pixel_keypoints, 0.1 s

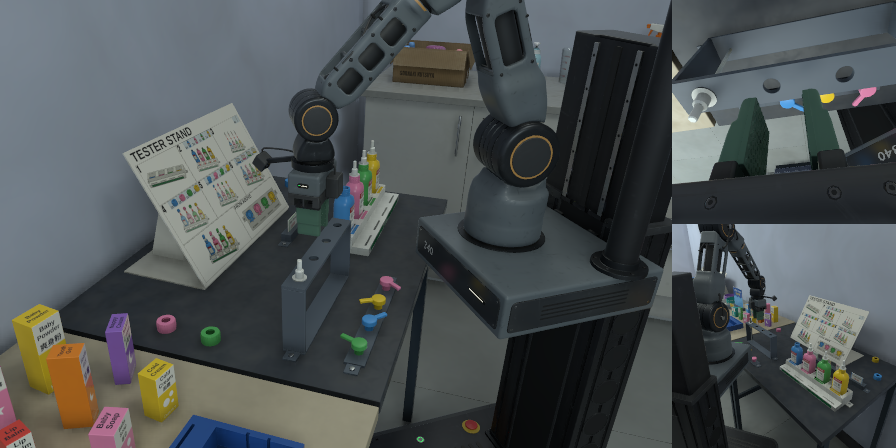R -39 -2 961, -2 90 44, 29 -42 86, 30. Base. Camera 609, 2 -90 -44

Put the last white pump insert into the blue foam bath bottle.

R467415448462528449473509451 B500500500
